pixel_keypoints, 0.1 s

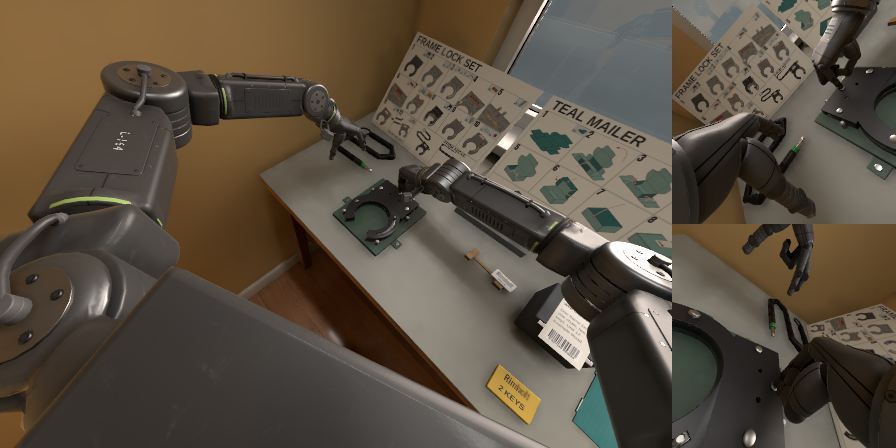R 188 -97 704, -4 42 91, -27 -88 40, 0, tips 18 37 68, 14 41 105, 5 37 63, -8 34 56, -19 33 50. L 33 -207 698, 0 54 84, -90 37 -24, 81, tips 13 11 103, 20 -89 104, 6 -90 105, -9 -33 55, -18 -33 50. Base. Camera 1370, 0 -54 -84

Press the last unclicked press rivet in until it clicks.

R576416525564460520561451520t500500500i500499500m500500500r500500500l500499500 L512333503495399503526383503t499500500i500500500m500500499r500500500l500500500 B500500500
